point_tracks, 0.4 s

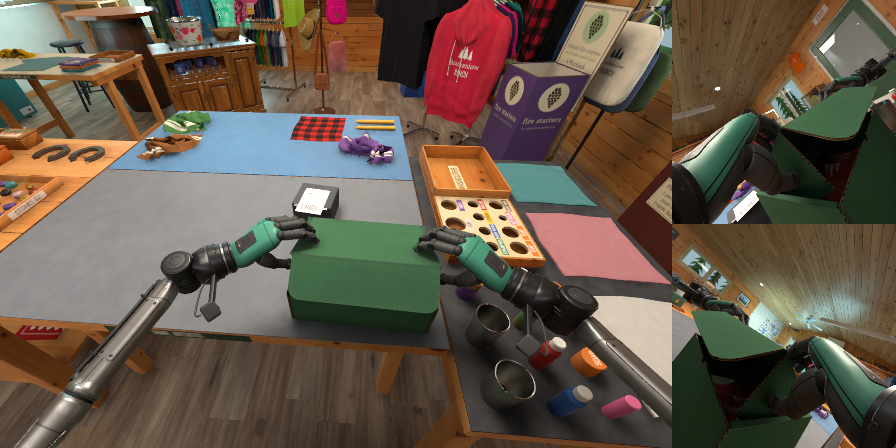R 181 74 554, -62 11 78, -46 -86 -24, 54, tips 15 12 124, 21 81 125, 4 81 125, -13 82 121, -28 84 109. L -65 54 575, 72 21 66, -53 78 34, 50, tips 15 -13 124, 21 -79 125, 4 -77 125, -13 -72 122, -28 -75 109. Base. Head 6 40. Camera 592, 0 -73 -68
0: (490.9, 260.2, 0.461)
1: (433.8, 275.9, 0.563)
2: (419.7, 245.1, 0.545)
3: (0.015, 0.012, 0.124)
4: (0.021, 0.081, 0.125)
5: (0.004, 0.081, 0.125)
6: (-0.013, 0.082, 0.121)
7: (-0.028, 0.084, 0.109)
10: (249.1, 239.3, 0.496)
11: (295.1, 261.7, 0.587)
12: (311.9, 236.3, 0.563)
13: (0.015, -0.013, 0.124)
14: (0.021, -0.079, 0.125)
15: (0.004, -0.077, 0.125)
16: (-0.013, -0.072, 0.122)
17: (-0.028, -0.075, 0.109)
base: (0.000, 0.000, 0.000)
head: (0.097, 0.701)

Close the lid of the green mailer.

0: (491.1, 259.8, 0.461)
1: (433.9, 275.3, 0.563)
2: (420.0, 245.1, 0.545)
3: (0.015, 0.013, 0.124)
4: (0.021, 0.080, 0.125)
6: (-0.013, 0.081, 0.121)
10: (249.1, 238.7, 0.496)
11: (295.3, 260.9, 0.586)
12: (311.6, 236.3, 0.564)
13: (0.015, -0.015, 0.124)
14: (0.021, -0.077, 0.125)
16: (-0.013, -0.073, 0.122)
